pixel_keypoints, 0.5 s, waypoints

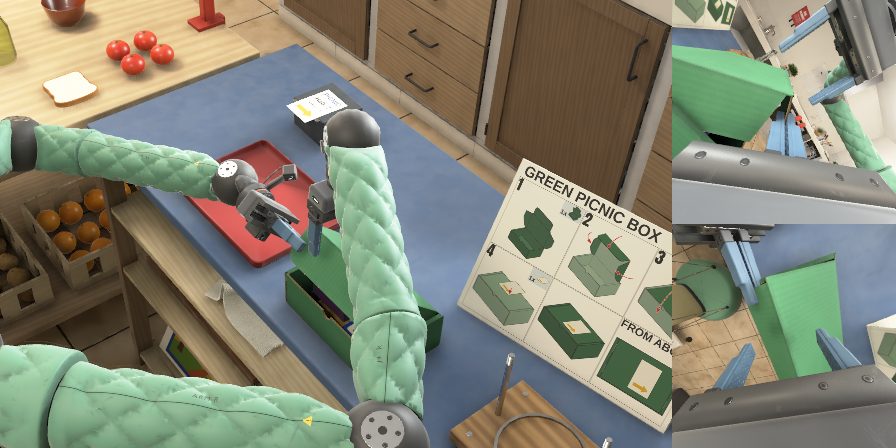R 4 24 1522, -10 75 66, 83 -31 47, 86. L -63 36 1581, 61 55 -57, -51 -29 -81, 2. Base. Camera 1260, 2 -73 -68

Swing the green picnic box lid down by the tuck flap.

R507461518478558515521530514 L425476500457526495470533505 B500500500
